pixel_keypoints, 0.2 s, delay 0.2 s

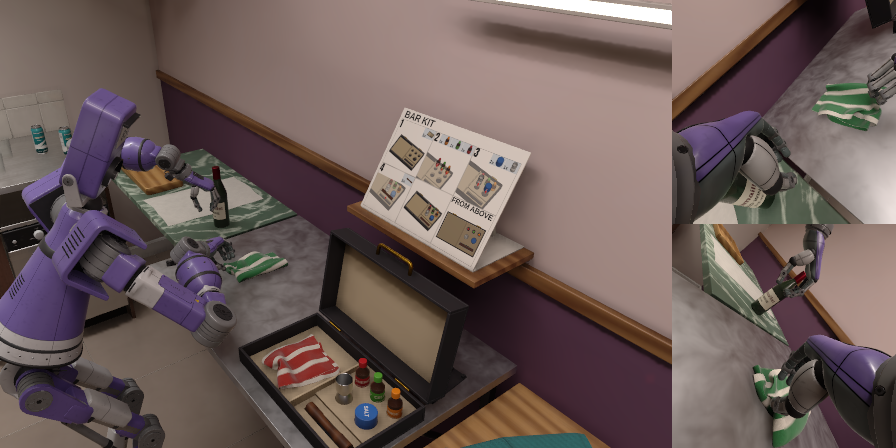R -368 126 1872, 40 62 67, 8 -76 65, 26, tips 15 26 125, 21 67 125, 4 68 125, -13 68 121. L -464 -58 2026, 0 88 48, -98 9 -17, 24, tips 15 -27 124, 21 -66 125, 4 -66 125, -13 -67 122. Base. Camera 1077, 0 -88 -48

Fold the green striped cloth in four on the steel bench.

R371519504387567497394542506t500486500i500514500m500514500r500514500 L366429500363475500378474500t500500500i500500500m500499500r500500500 B500500500
